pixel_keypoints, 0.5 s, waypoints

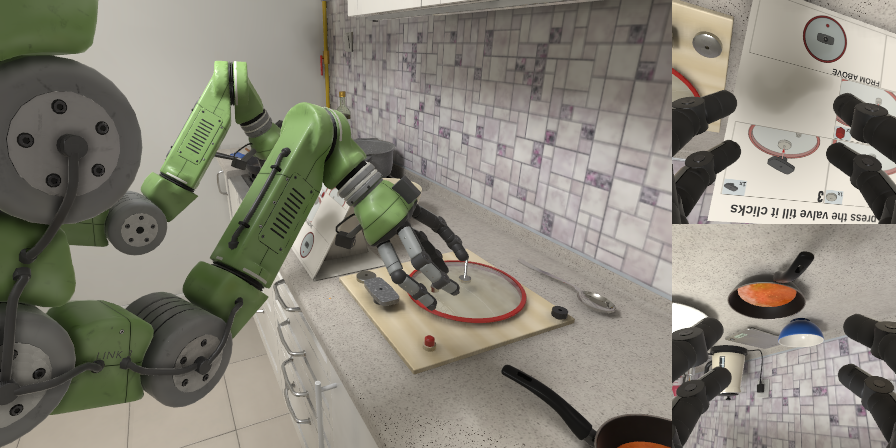R 145 68 584, 69 73 2, 37 -37 85, 75, tips 18 -45 147, 18 45 146, -18 45 146, -18 -45 146. L -91 -89 966, 41 68 61, -62 -29 73, 60, tips 18 38 146, 18 -37 146, -18 -37 146, -18 38 146. Base. Camera 1429, -3 -92 -39

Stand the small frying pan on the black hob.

R546477499602600502612553496t500500500i500500500m500500500r500500500 L431374499448433502469446497t500500500i500500500m500500500r500500500 B491392506
